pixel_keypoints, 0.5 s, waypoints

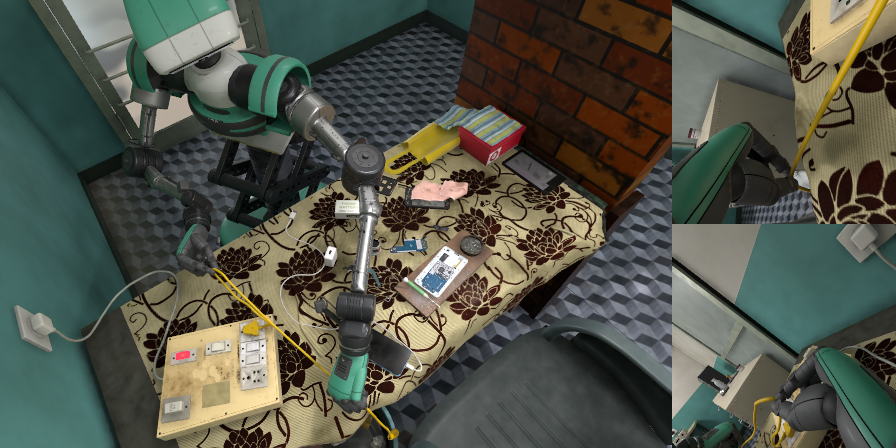R -278 101 911, 76 49 -42, -64 64 -41, 0, tips 16 41 124, 17 52 126, 6 45 63, -10 43 56, -22 42 51. L 45 362 838, 41 71 57, 59 -68 43, 0, tips 16 -38 126, 17 -54 126, 6 -43 70, -10 -40 62, -21 -39 56. Camera 937, -7 -58 -81

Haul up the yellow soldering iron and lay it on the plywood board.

R344525500379561500373570500t502526488i505474487m500500500r500500500l501500500 L498707447525747451520760451t501474490i503522490m500500494r500499495l500499496
